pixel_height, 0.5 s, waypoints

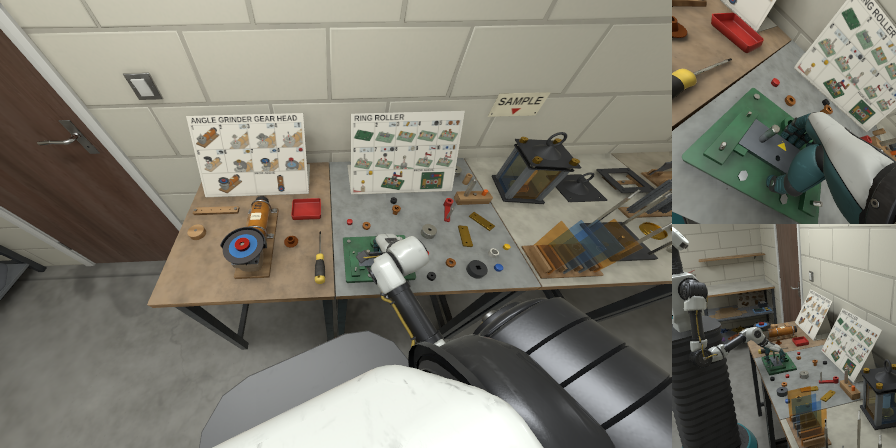R 138 669 379, -2 100 -1, -8 1 100, 61, tips 15 9 125, 21 86 126, 4 86 126, -12 84 122, -28 86 109. Base. Head -22 52. Camera 701, 0 79 61, 100 0 0

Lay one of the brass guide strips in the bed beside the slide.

R380253060500500500497t500501500i500498500m500497500r500500500l500500500 B500500500
